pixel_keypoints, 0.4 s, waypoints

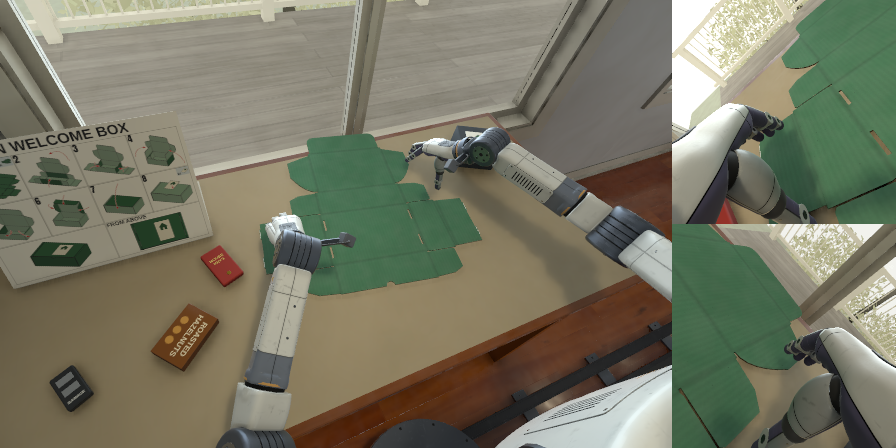R 249 -149 1041, -16 51 85, -62 -72 31, 96, tips 15 -12 123, 21 106 124, 4 106 125, -13 107 122, -28 104 102. L -101 54 856, -11 49 86, 25 86 -45, 96, tips 15 12 123, 21 -106 124, 4 -106 125, -13 -107 122, -28 -104 102. Base. Camera 775, 9 -59 -80

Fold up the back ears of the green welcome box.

R600387519t500500500i500500500r500500500l500500500 L457505524 B500500500
